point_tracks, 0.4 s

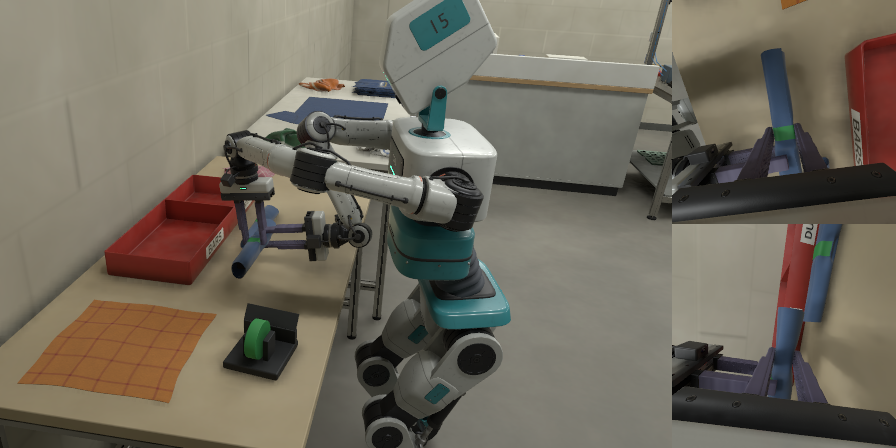R -191 36 1552, -98 3 17, 9 91 40, 31. L -214 40 1503, 8 92 39, -98 -1 21, 37. Base. Camera 770, 5 -91 -42
0: (307.9, 235.3, 1.531)
1: (263.6, 227.7, 1.541)
2: (266.3, 244.7, 1.562)
10: (247.4, 195.8, 1.456)
11: (243.7, 238.2, 1.509)
12: (263.9, 238.5, 1.497)
base: (0.000, 0.000, 0.000)

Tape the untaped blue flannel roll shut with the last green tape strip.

0: (307.7, 235.2, 1.531)
1: (263.6, 228.3, 1.542)
2: (265.8, 243.4, 1.560)
10: (248.1, 199.8, 1.461)
11: (244.5, 242.0, 1.514)
12: (264.6, 242.2, 1.501)
